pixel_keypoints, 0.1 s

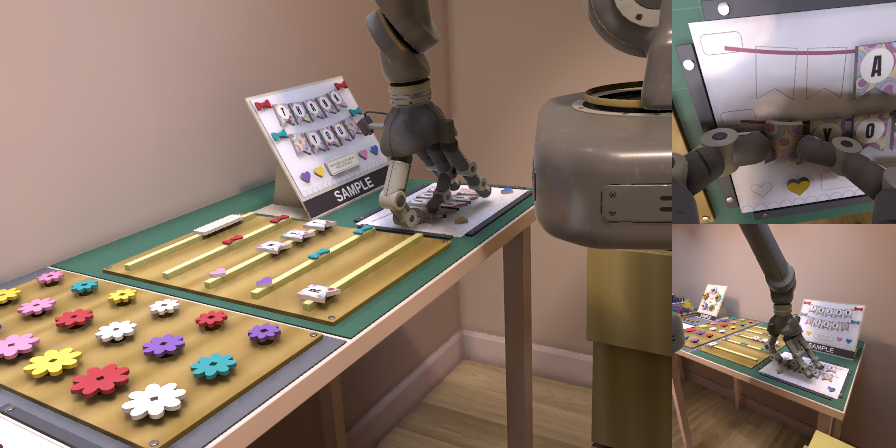R 135 -12 1065, 16 92 36, 69 -36 63, 21, tips 0 -24 158, 30 119 162, 0 21 160, -30 116 165. Camera 321, -9 -95 -30

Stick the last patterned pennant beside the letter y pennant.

R579373500578495499597478501t500497500i500501499m500502500r500502499
